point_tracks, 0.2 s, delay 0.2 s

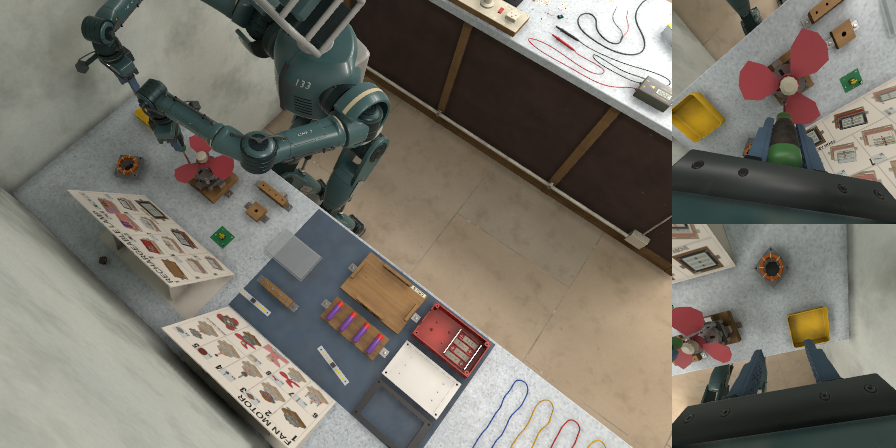R -602 -406 1405, 0 40 91, -76 -59 26, 56. L -454 -238 1384, 1 40 92, 4 92 -40, 29. Base. Camera 1422, 0 -40 -92
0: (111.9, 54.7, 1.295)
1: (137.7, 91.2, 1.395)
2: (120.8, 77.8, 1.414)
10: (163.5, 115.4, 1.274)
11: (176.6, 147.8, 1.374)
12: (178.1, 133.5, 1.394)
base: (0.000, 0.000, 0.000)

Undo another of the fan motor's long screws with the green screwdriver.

0: (111.9, 54.9, 1.295)
1: (137.7, 91.3, 1.395)
2: (120.8, 77.9, 1.415)
10: (163.3, 115.4, 1.276)
11: (179.8, 142.5, 1.384)
12: (174.5, 138.8, 1.389)
